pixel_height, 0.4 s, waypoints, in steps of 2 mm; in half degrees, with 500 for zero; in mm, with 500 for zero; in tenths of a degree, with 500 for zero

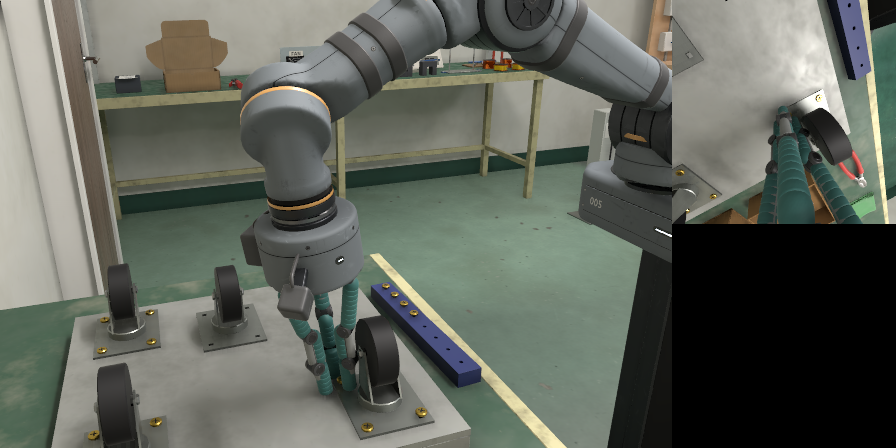R -9 388 546, 13 99 9, 81 -16 57, 15. Base. Camera 1215, -1 36 93, 100 2 0

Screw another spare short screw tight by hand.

R334374413500522500486 B500500500
